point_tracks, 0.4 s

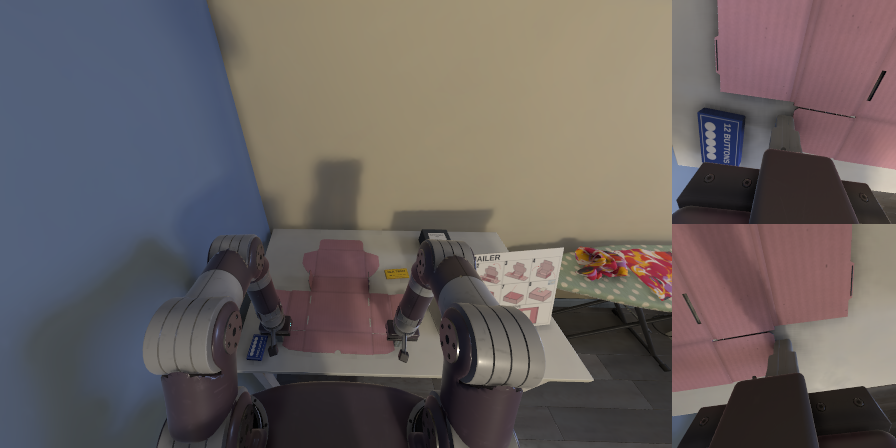R 211 410 813, 1 72 70, 100 2 -3, 0. L -195 399 825, -1 72 70, 100 3 -2, 0. Base. Camera 1650, 0 -73 -69
0: (402.3, 326.5, 0.730)
1: (392.8, 340.5, 0.813)
2: (398.6, 340.7, 0.813)
10: (273.9, 321.5, 0.741)
11: (282.7, 335.9, 0.825)
12: (277.0, 335.7, 0.825)
base: (0.000, 0.000, 0.000)

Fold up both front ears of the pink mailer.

0: (400.8, 322.9, 0.714)
1: (390.4, 337.7, 0.798)
2: (397.7, 337.9, 0.797)
10: (274.7, 321.5, 0.742)
11: (283.6, 336.0, 0.826)
12: (277.9, 335.8, 0.826)
